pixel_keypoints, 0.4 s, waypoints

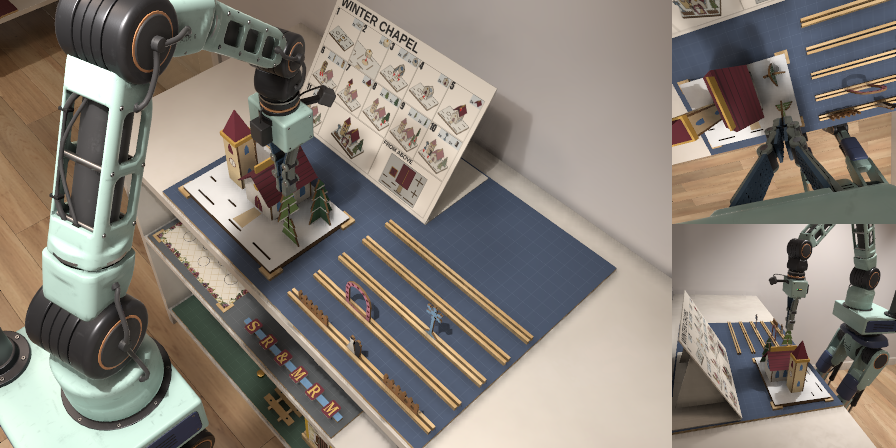R -88 -72 1243, 0 64 77, 66 58 -48, 3. Base. Camera 1914, 0 -64 -77

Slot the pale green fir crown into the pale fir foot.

R446369507446439505452447507 B500500500
